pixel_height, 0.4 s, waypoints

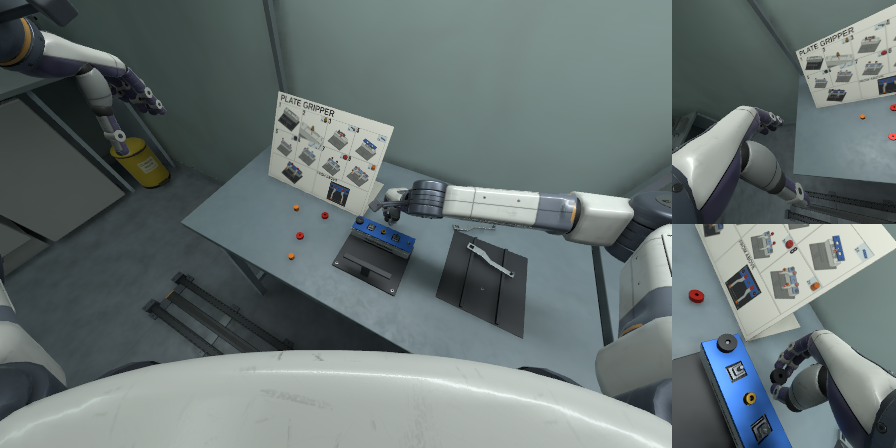R 163 540 407, 0 100 0, -10 0 99, 16, tips 15 30 124, 24 64 126, 6 60 125, -10 43 56, -22 42 51. L -331 214 354, 0 100 0, -1 0 -100, 96, tips 15 12 123, 21 -106 124, 4 -106 125, -13 -107 122, -28 -104 102. Camera 626, 0 82 58, 100 0 0

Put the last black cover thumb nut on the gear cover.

R395220095499427501485t501513497i499492498m500495498r500500500l500500500 L139125413500500500500
